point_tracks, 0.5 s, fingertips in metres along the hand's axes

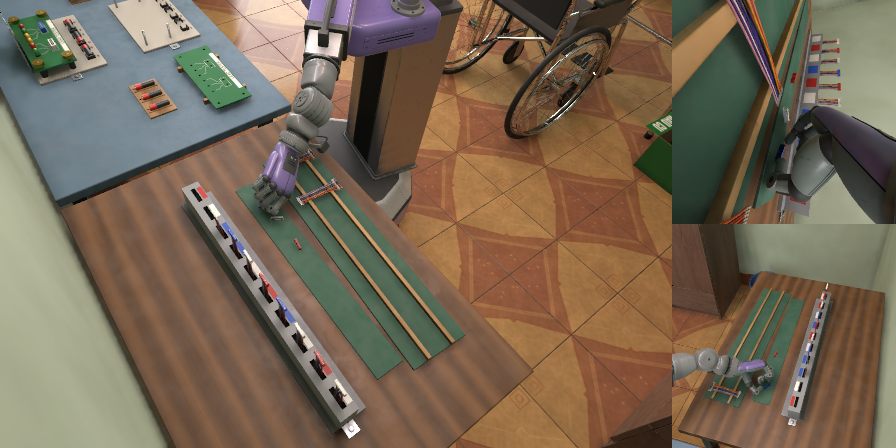R -167 -48 983, -74 50 45, 18 79 -59, 8, tips 18 28 104, 18 67 105, 7 36 84, -9 32 74, -18 31 66. Base. Camera 1593, 7 -58 -81
0: (296.6, 169.8, 0.930)
1: (256.7, 195.5, 0.991)
2: (257.7, 205.5, 0.975)
3 thumb: (0.018, 0.028, 0.104)
4 index: (0.018, 0.067, 0.105)
5 middle: (0.007, 0.036, 0.084)
6 ring: (-0.009, 0.032, 0.074)
7 little: (-0.018, 0.031, 0.066)
base: (0.000, 0.000, 0.000)

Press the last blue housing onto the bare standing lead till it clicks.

0: (300.5, 160.9, 0.911)
1: (259.6, 187.7, 0.973)
2: (260.7, 197.8, 0.956)
5 middle: (0.006, 0.036, 0.086)
6 ring: (-0.009, 0.032, 0.076)
7 little: (-0.018, 0.032, 0.070)
